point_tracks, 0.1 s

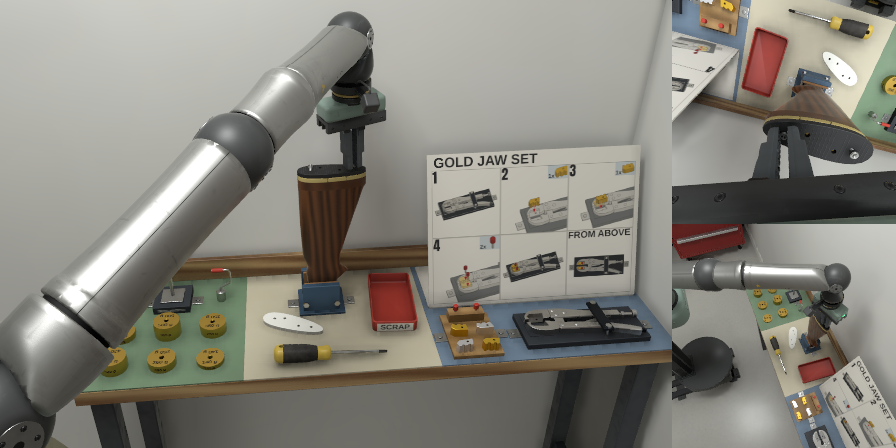R 30 -113 1188, 4 83 56, -90 26 -33, 8. Camera 821, -1 -86 -51
0: (349.9, 96.2, 1.121)
1: (358.5, 157.6, 1.192)
2: (344.6, 161.2, 1.183)

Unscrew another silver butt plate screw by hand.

0: (349.6, 97.0, 1.121)
1: (355.6, 157.3, 1.196)
2: (347.5, 163.3, 1.178)
